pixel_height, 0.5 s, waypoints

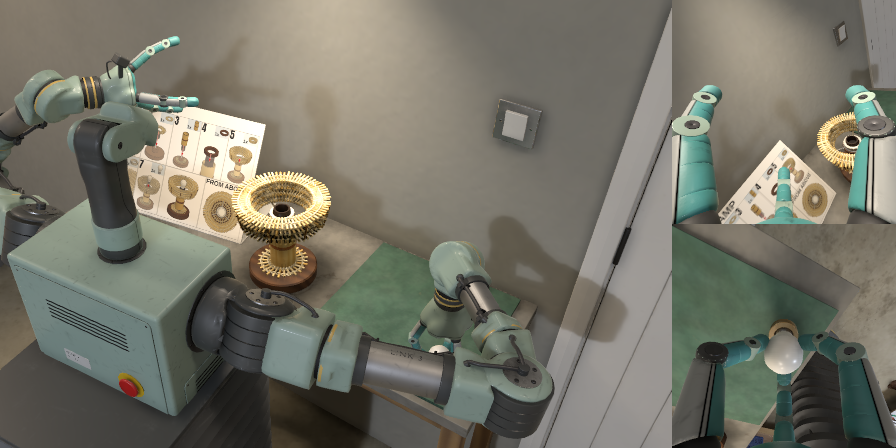R 230 965 841, 0 100 0, -62 0 -79, 37, tips 0 -27 145, 23 13 145, -23 13 145. L -289 571 1179, 90 7 43, 43 0 -90, 142, tips 0 82 147, 71 -41 147, -71 -41 147. Base. Camera 1034, 2 61 79, 100 -3 0

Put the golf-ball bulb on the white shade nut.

R438350081500500500486t500518493i477487488m522487489 L179083463500500500500 B500500500
